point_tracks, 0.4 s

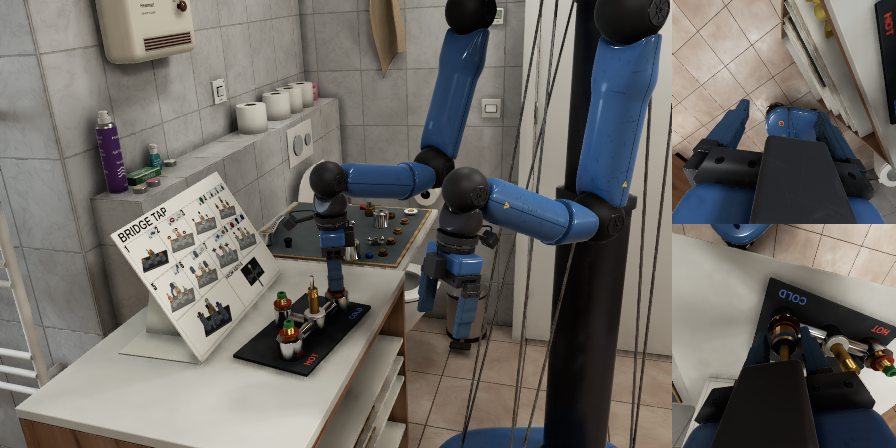R -1 118 1322, 7 93 36, 4 35 -93, 45. L 183 159 1049, -11 96 27, -44 -29 85, 94. Base. Camera 1564, -7 -93 -36
0: (330.5, 226.2, 1.279)
1: (333.8, 271.6, 1.352)
2: (335.0, 285.0, 1.291)
10: (453.8, 249.6, 1.016)
11: (423.3, 302.6, 1.097)
12: (462.8, 330.8, 1.000)
base: (0.000, 0.000, 0.000)

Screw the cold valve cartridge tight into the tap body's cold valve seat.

0: (330.4, 226.0, 1.279)
1: (333.9, 273.8, 1.341)
2: (334.8, 282.3, 1.302)
10: (453.7, 249.5, 1.016)
11: (423.2, 302.5, 1.097)
12: (462.7, 330.7, 1.001)
